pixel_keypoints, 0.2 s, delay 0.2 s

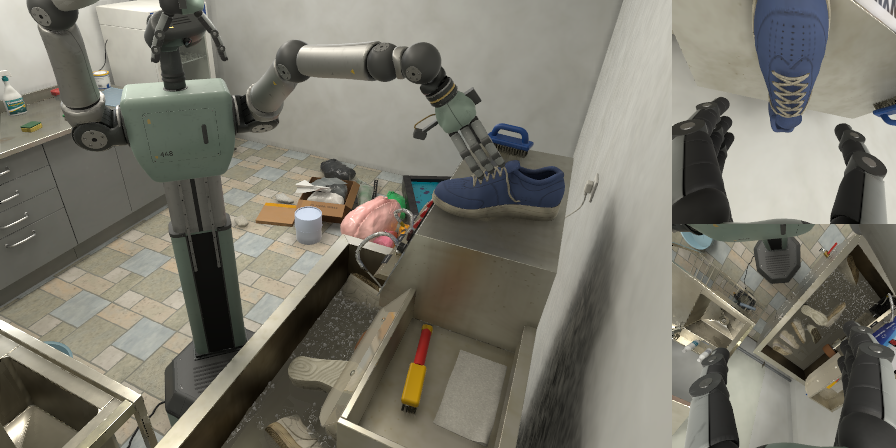R -334 -389 1038, -2 84 55, 95 -16 27, 126, tips 0 -75 145, 23 74 147, 0 74 147, -23 74 147. L 314 -155 971, 64 67 39, 11 -57 81, 122, tips 0 70 145, 23 -69 147, 0 -69 147, -23 -69 147. Camera 1298, 1 -84 -54

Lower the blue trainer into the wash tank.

R345158500320248500386242500 L620349519645392509654431529t500490502i500506501m500506501r500506501
